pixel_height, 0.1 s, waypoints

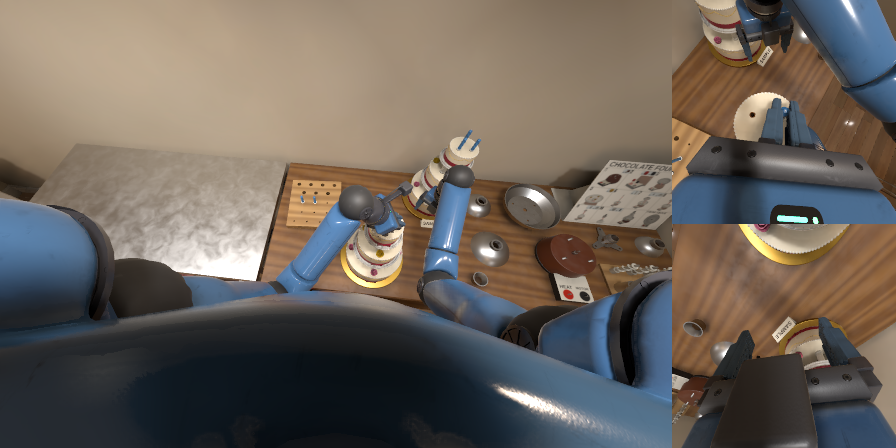R 349 743 389, 0 100 0, -68 0 73, 94. L 180 583 282, 61 77 17, 26 0 -96, 11. Base. Camera 979, 0 90 43, 100 0 0

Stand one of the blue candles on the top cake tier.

R428214236501499501500 L397222390499499501496 B500500500
